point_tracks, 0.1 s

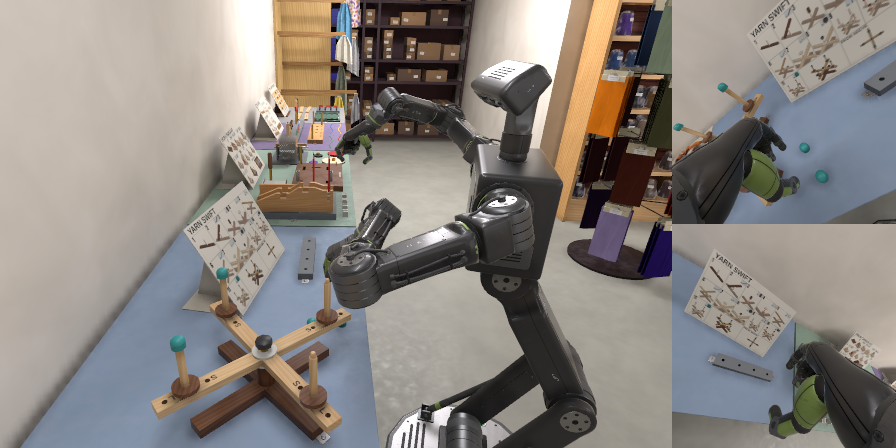R 57 -201 1395, -2 91 41, -97 -13 23, 39, tips 15 10 115, 15 84 115, 6 43 74, -10 41 66, -21 39 60. L 12 145 1158, -2 91 42, 100 2 1, 27, tips 14 -17 124, 15 -76 126, 7 -43 74, -10 -40 66, -21 -39 59. Base. Camera 772, 1 -91 -42
0: (354.1, 123.5, 1.346)
1: (361.5, 161.7, 1.388)
2: (343.8, 160.0, 1.401)
3: (0.015, 0.010, 0.115)
4: (0.015, 0.084, 0.115)
5: (0.006, 0.043, 0.074)
6: (-0.010, 0.041, 0.066)
7: (-0.021, 0.039, 0.060)
10: (340.7, 237.2, 1.107)
11: (348.2, 277.3, 1.158)
12: (330.6, 276.9, 1.158)
13: (0.014, -0.017, 0.124)
14: (0.015, -0.076, 0.126)
15: (0.007, -0.043, 0.074)
16: (-0.010, -0.040, 0.066)
17: (-0.021, -0.039, 0.059)
base: (0.000, 0.000, 0.000)

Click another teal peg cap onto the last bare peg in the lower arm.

0: (354.1, 123.4, 1.345)
1: (361.5, 161.6, 1.388)
2: (343.7, 159.9, 1.401)
3: (0.015, 0.011, 0.114)
5: (0.006, 0.043, 0.075)
10: (342.9, 254.3, 1.130)
11: (350.3, 292.8, 1.181)
12: (333.1, 292.5, 1.181)
13: (0.015, -0.017, 0.125)
